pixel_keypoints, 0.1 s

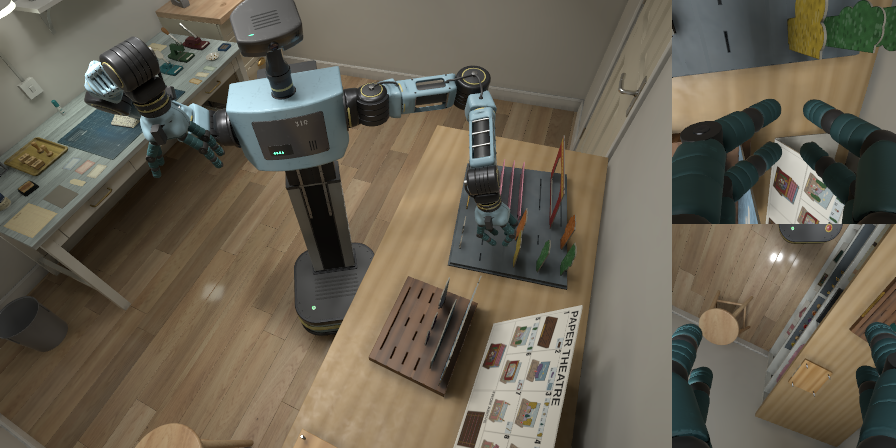R -310 -131 824, 13 60 79, 99 -15 -5, 112, tips 19 -66 131, 19 66 131, -19 66 131, -19 -66 131. L 450 35 1095, 42 64 64, 83 2 -56, 15, tips 19 21 131, 19 -10 131, -19 -9 131, -19 21 131. Base. Camera 1162, -13 -60 -79

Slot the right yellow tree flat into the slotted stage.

R324335500322412500382398500i500500500m500500500 L669468526681509526671509521t500500500i500500500m500500500r500500500 B500500500
